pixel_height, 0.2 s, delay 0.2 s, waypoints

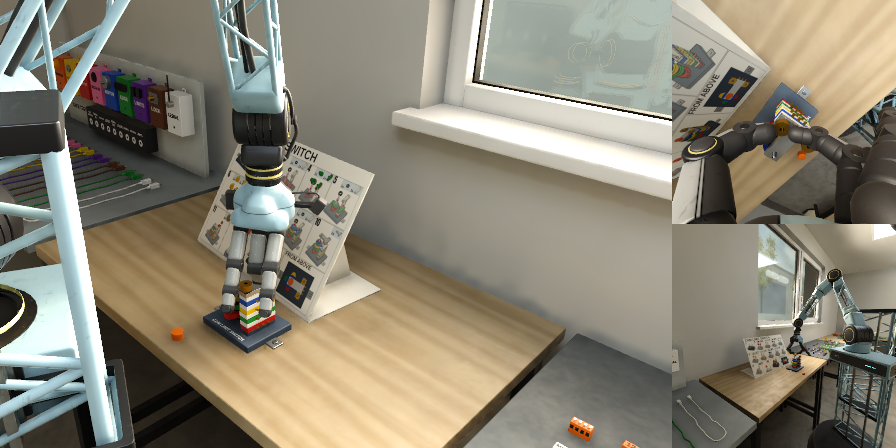R -104 519 884, 0 100 0, -15 0 -99, 13, tips 0 -22 158, 30 121 160, 0 15 159, -30 120 161. Camera 636, 1 43 90, 100 -3 0

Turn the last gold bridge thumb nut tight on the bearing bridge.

R265273116500542500487t500505498i500490507m500494498r500497503
